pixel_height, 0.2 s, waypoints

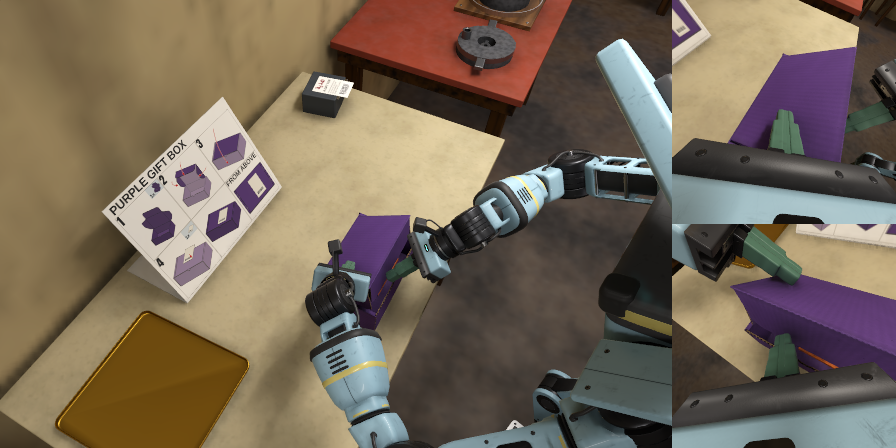R 126 987 603, -75 64 -16, -21 0 98, 0. L 29 964 610, 19 62 76, 97 0 -24, 0. Base. Camera 1107, 0 80 60, 100 0 0

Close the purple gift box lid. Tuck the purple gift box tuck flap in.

R394276115500500501500 L352271129499500499501 B500500500
